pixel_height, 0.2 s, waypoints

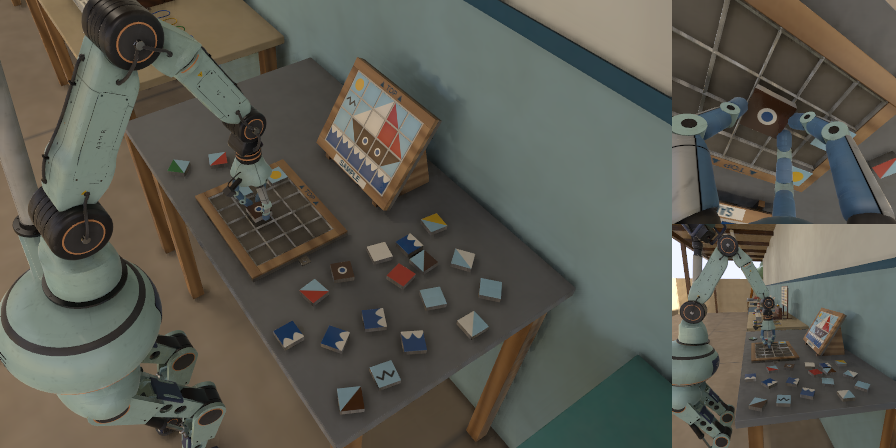R -192 1024 1000, 0 100 1, -55 -1 84, 37, tips 0 -52 146, 12 7 147, -12 7 147. Base. Camera 1074, 1 74 67, 100 -1 0

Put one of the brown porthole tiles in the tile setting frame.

R255204038500500500485t500508499i497496498m504494497
